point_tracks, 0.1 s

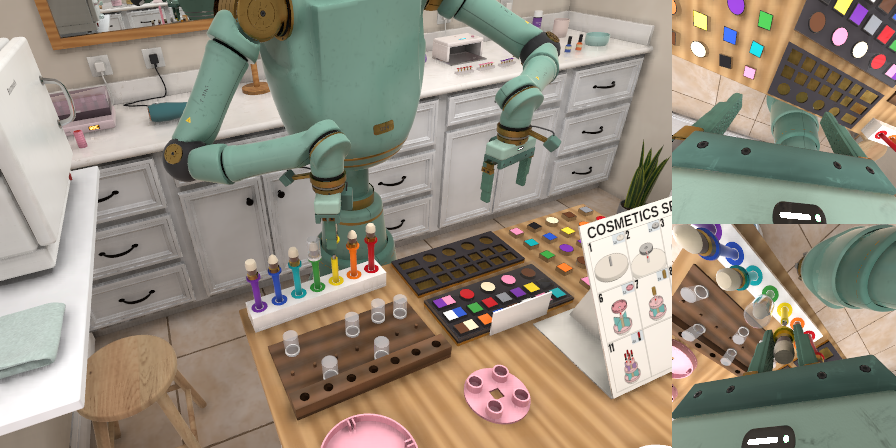R -8 30 963, 5 83 55, 7 -56 83, 27. L 383 -82 1063, 5 83 56, -83 35 -44, 110. Base. Camera 713, -6 -83 -55
0: (327.7, 186.7, 0.897)
1: (330.4, 244.1, 0.944)
2: (332.2, 230.9, 0.983)
10: (511.1, 138.0, 0.996)
11: (483.2, 196.1, 1.034)
12: (521.3, 178.2, 1.091)
base: (0.000, 0.000, 0.000)

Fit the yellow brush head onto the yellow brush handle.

0: (327.8, 187.5, 0.898)
1: (331.2, 240.9, 0.956)
2: (331.9, 235.2, 0.973)
